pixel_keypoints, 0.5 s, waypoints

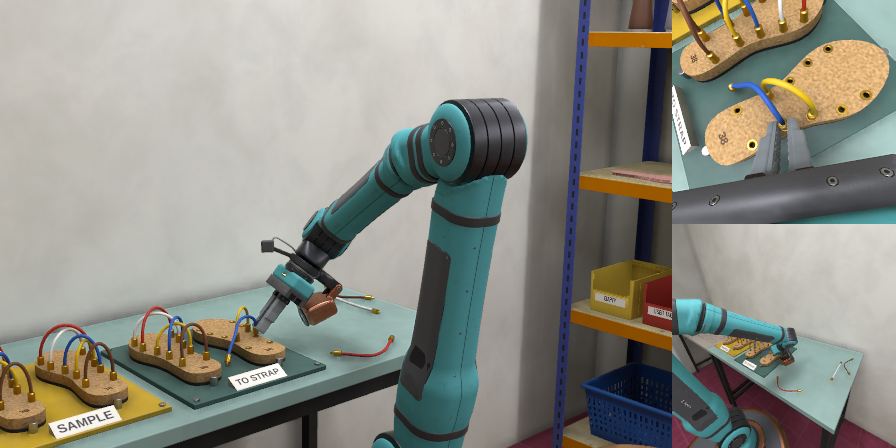R -147 198 1785, -59 80 -8, -39 -19 90, 10. Camera 627, 1 -98 -21

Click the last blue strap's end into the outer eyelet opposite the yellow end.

R460585500426662503422658499
